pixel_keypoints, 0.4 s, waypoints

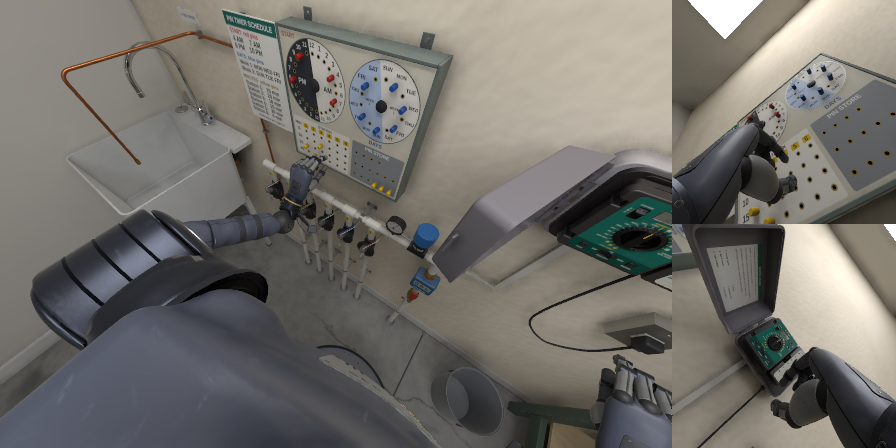R 447 234 364, 65 -38 66, -5 -89 -46, 11, tips 15 28 125, 16 64 125, 6 44 75, -10 40 66, -21 39 60. L -37 -186 700, 60 -66 46, 0 57 82, 10, tips 15 -29 125, 15 -65 126, 6 -43 73, -10 -40 66, -21 -39 60. Base. Head 36 55. Camera 1516, 0 -57 -82

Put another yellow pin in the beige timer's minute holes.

R790829500772723497780708503t501500500i500500500m500500500r500500501l500501500 L504488469526457477528443465t500500500i500500500m500500501r500500500l501500500 B500500500
